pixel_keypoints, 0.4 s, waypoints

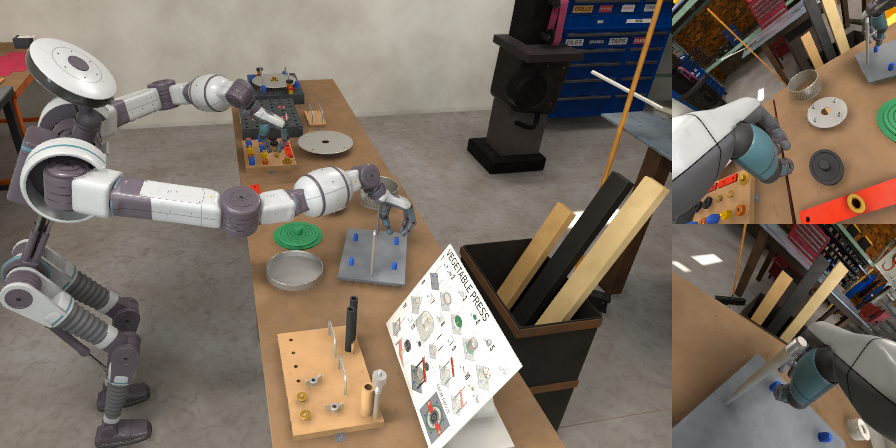R 213 19 1920, 4 88 47, 99 -9 8, 22, tips 21 37 153, 29 79 155, 6 80 155. L -242 -298 2137, -2 84 54, -95 15 -27, 16, tips 21 -40 153, 30 -76 154, 6 -77 154. Base. Camera 1107, 3 -84 -54

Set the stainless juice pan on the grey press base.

R560444486554491487566490487t500500499i500501500m500500500 L437342500434386501440385499t500500500i500500500m500500500 B500500500
